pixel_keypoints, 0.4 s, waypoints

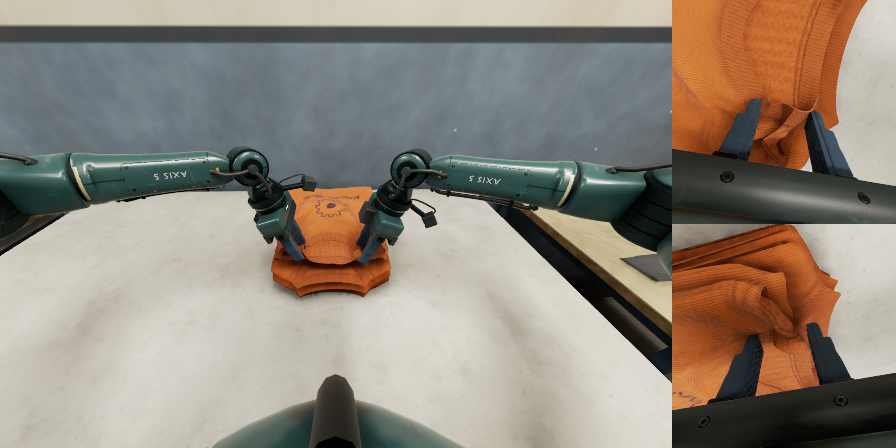R 62 58 510, -34 75 56, 2 61 -79, 43. L -85 53 512, 34 74 58, 2 62 -79, 43. Base. Head 0 38. Camera 1251, 0 -79 -61

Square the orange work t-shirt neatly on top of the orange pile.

R551476503 L436473506460550505464521504 B500500500
